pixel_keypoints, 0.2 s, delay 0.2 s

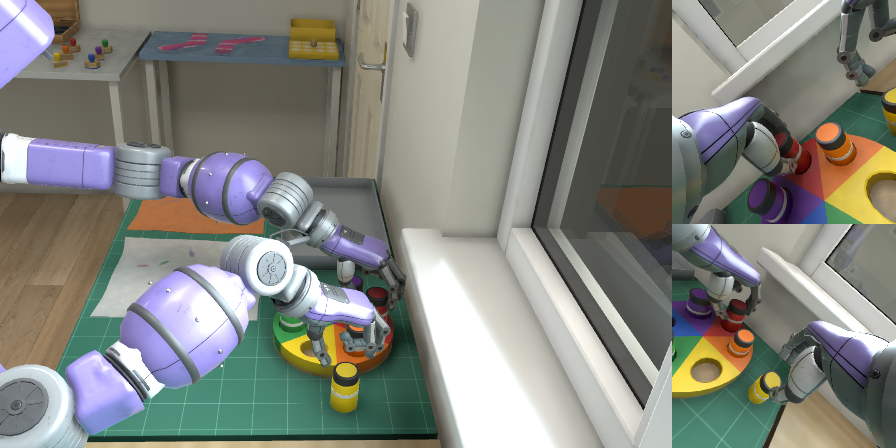R 16 180 935, 9 84 53, 95 -24 22, 47, tips 15 15 124, 24 78 125, 6 78 125, -10 40 66. L 64 127 1083, 24 87 44, -95 12 27, 34, tips 15 -22 124, 24 -71 125, 6 -72 125, -10 -43 56. Base. Camera 722, 5 -86 -50

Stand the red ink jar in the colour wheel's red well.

R503589500489698500530680499t500500500i500499500m500500500r500500500 L520535509525629506549625510t500496499i500502499m500502499r500501500
